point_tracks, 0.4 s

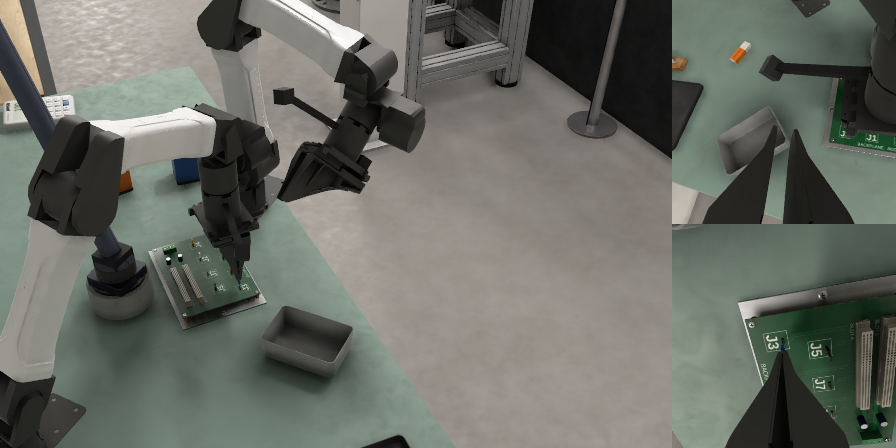R -157 78 1282, 0 78 62, -89 28 -36, 1. L -74 -45 1184, -48 87 -12, -46 -14 88, 12. Camera 916, 0 -78 -63
0: (230.5, 212.3, 1.207)
1: (242.7, 269.8, 1.286)
2: (230.3, 273.9, 1.278)
10: (324.4, 123.1, 1.198)
11: (280.4, 191.4, 1.198)
12: (289.4, 193.7, 1.170)

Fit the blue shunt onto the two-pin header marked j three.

0: (230.2, 213.4, 1.208)
1: (242.1, 271.0, 1.286)
2: (230.3, 274.9, 1.279)
10: (324.4, 123.1, 1.198)
11: (280.3, 191.5, 1.198)
12: (289.3, 193.8, 1.170)
